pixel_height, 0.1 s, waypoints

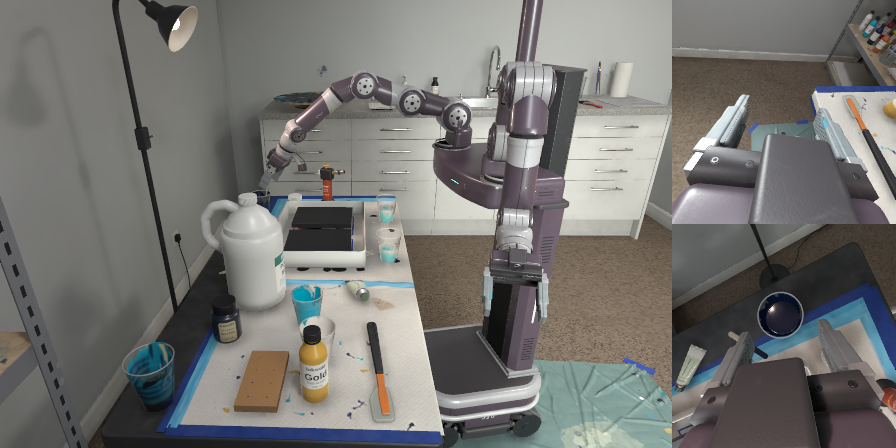R -256 510 1554, -51 85 17, 33 1 94, 86. L 324 497 698, -25 47 -85, -96 0 28, 86. Base. Camera 648, -1 41 91, 100 2 0

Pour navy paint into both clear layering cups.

R268180137501501501500 L514311151501501500500 B500500500
